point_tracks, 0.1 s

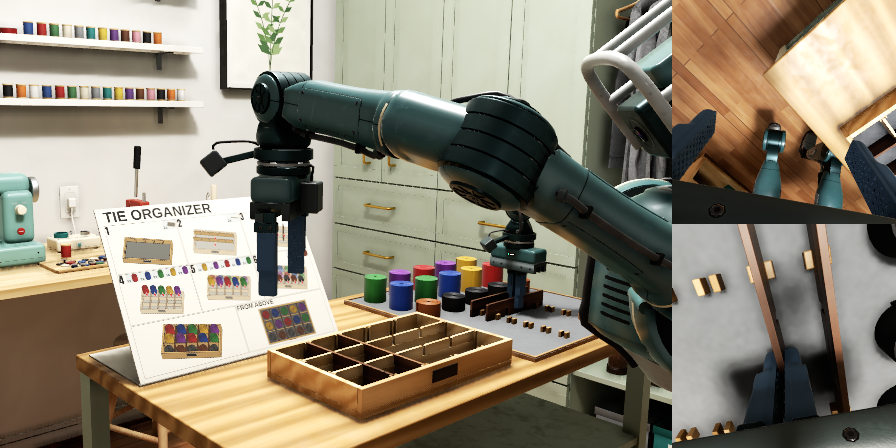R 386 167 1592, -1 99 15, -67 -12 74, 4. L -64 60 895, -2 99 16, 21 -15 97, 110. Base. Camera 443, 2 -99 -16
0: (517.6, 245.8, 1.574)
1: (519.5, 302.0, 1.583)
2: (510.0, 299.7, 1.601)
10: (282.6, 173.5, 0.876)
11: (296.0, 262.0, 0.958)
12: (265.8, 285.3, 0.832)
base: (0.000, 0.000, 0.000)

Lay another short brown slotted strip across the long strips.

0: (518.1, 238.0, 1.571)
1: (519.2, 294.1, 1.582)
2: (511.3, 292.3, 1.596)
